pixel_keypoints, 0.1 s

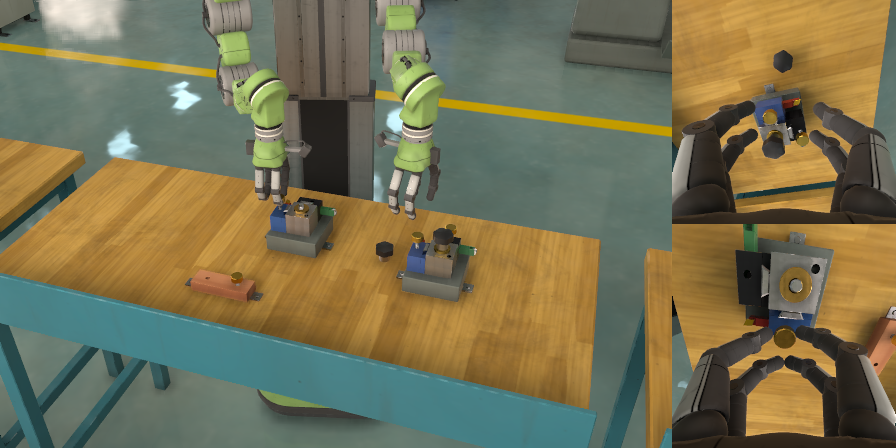R -139 -65 1628, 2 82 57, -18 56 -81, 24, tips 17 -19 146, 18 21 146, -18 8 142, -18 -8 141. L 160 -47 1491, 2 82 57, 54 -49 69, 64, tips 19 40 147, 18 -40 147, -18 -40 147, -18 40 147. Base. Camera 991, -2 -82 -57

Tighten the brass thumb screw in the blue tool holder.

R437387498438448500443466496t501495500i500504500m500513504r500488504 L579388500586450501565480498t500500500i500500500m500499500r500500500 B500500500
